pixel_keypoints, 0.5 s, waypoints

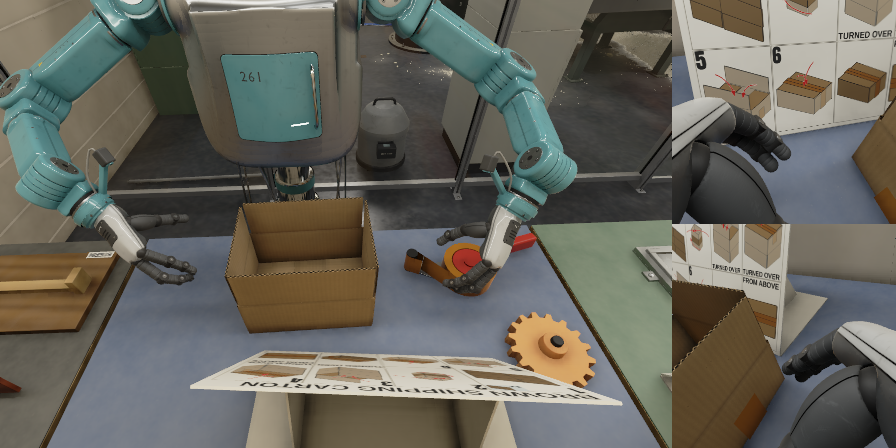R -278 39 612, 70 14 70, 30 83 -47, 96, tips 15 -12 123, 21 102 125, 4 107 126. L 206 69 615, -64 37 67, -2 -88 47, 68, tips 15 -5 124, 21 -88 125, 4 -88 125. Base. Camera 616, -2 -70 -71

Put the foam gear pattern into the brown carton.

R279469456336499489361529449t500500500i500505498m500501500 L719519421653551448678612430t500500500i500500500m500500500 B500500500
